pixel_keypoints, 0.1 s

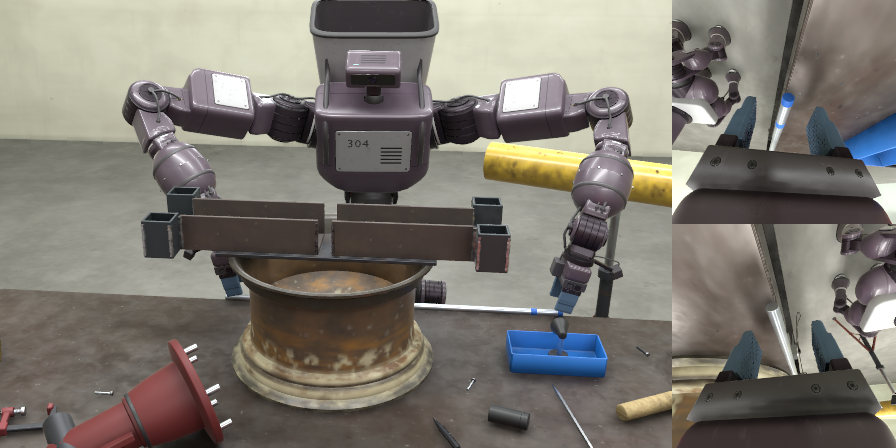R -237 144 1875, 24 91 34, 11 -37 92, 63. L 519 174 1796, -24 90 38, -11 36 -93, 63. Camera 1658, 0 -93 -36

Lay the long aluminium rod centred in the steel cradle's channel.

R386523500397599505403582495 L740546501724624505720605496
